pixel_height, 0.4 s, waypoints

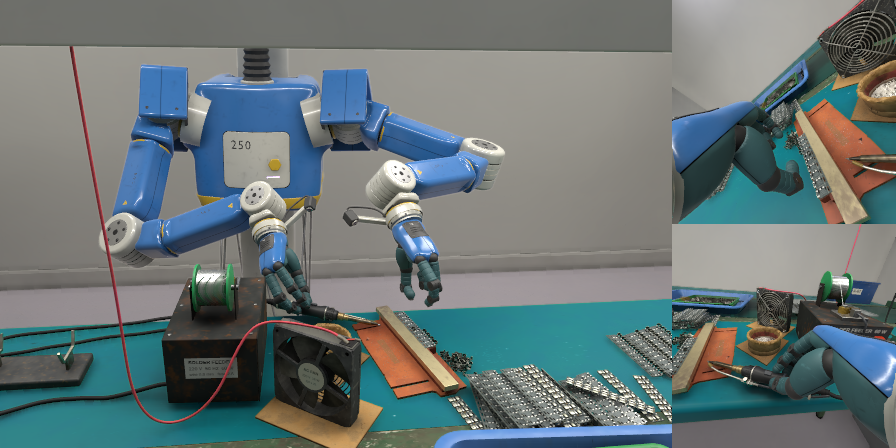R -51 467 857, 55 78 -31, -32 -15 -94, 9, tips 16 34 124, 22 54 125, 4 61 125. L 147 440 811, 10 96 -26, -37 28 89, 26, tips 16 -19 111, 16 -77 112, 7 -44 74. Base. Camera 503, 1 35 94, 100 -2 0

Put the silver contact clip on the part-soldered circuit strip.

R303307024500500500491t500519493i499493497m500490496 L424274098472516491513t499509504i500493504m500500500 B500500500
